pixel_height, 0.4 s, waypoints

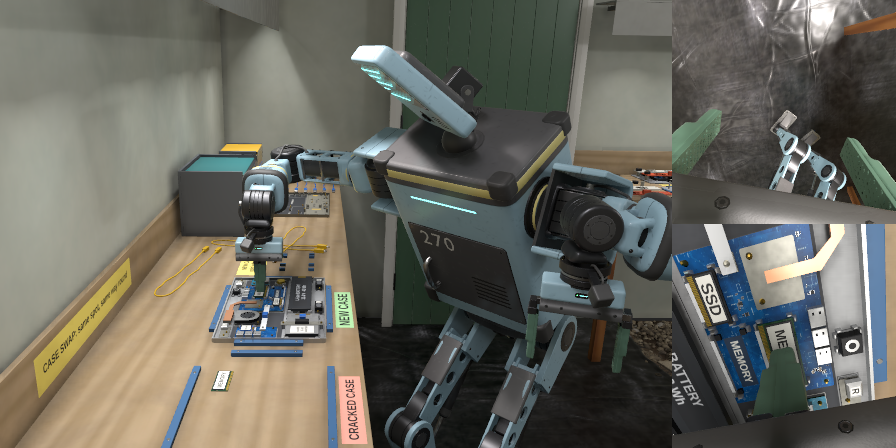R -178 564 1369, 0 100 0, -100 0 -2, 0. L 364 439 809, 0 100 0, -94 0 35, 110. Base. Camera 591, 0 28 96, 100 -1 0

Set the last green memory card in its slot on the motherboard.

R258274065500500500501 L572354153 B500500500
